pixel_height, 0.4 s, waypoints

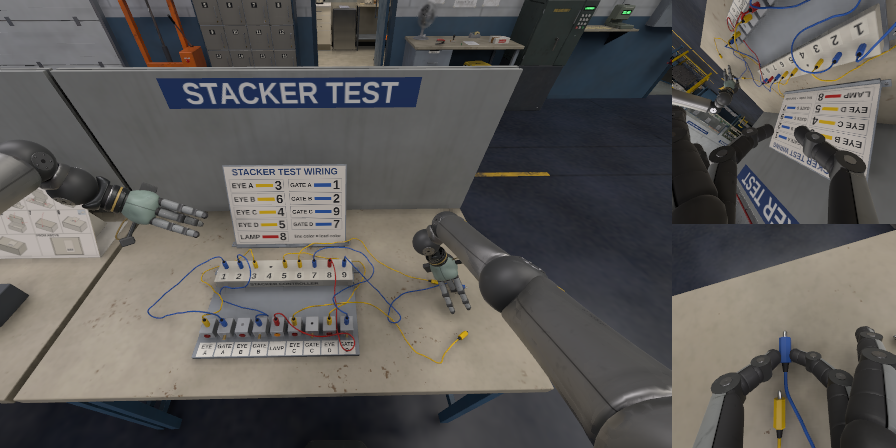R 401 754 468, 61 79 -9, -19 3 -98, 8, tips 0 -12 144, 23 85 142, 0 14 146, -23 94 136. L -364 474 476, 72 65 22, -62 49 61, 23, tips 0 21 145, 23 -102 129, 0 -19 147, -23 -99 133. Base. Head 0 45. Camera 789, 0 71 70, 100 0 0

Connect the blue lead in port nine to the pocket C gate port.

R452277066498475501492t500513495i500495502m500482492r500486508 L193221314500500500501t500500500i500500500m500500500r500497497 B500500500
